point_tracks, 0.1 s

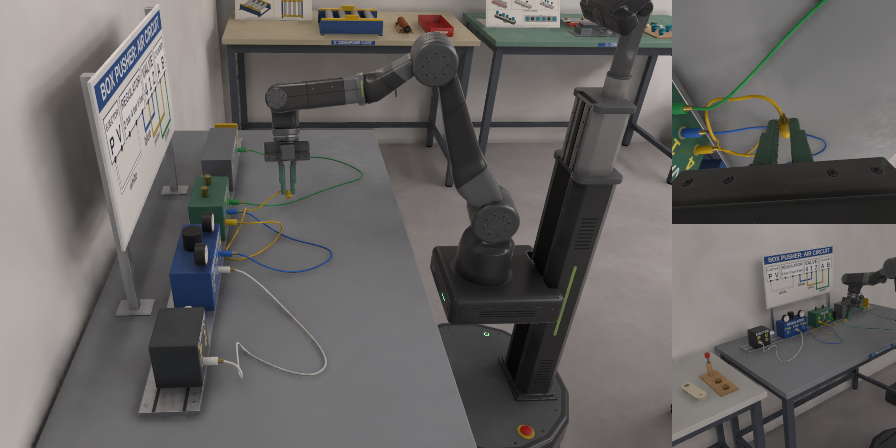R -121 -88 1459, 2 98 19, 99 -5 14, 12. Base. Camera 791, 3 -85 -53
0: (285.3, 140.4, 1.436)
1: (280.7, 188.6, 1.457)
2: (293.5, 188.1, 1.462)
base: (0.000, 0.000, 0.000)

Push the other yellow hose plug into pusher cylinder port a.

0: (287.1, 137.7, 1.448)
1: (282.2, 185.2, 1.471)
2: (290.1, 185.5, 1.471)
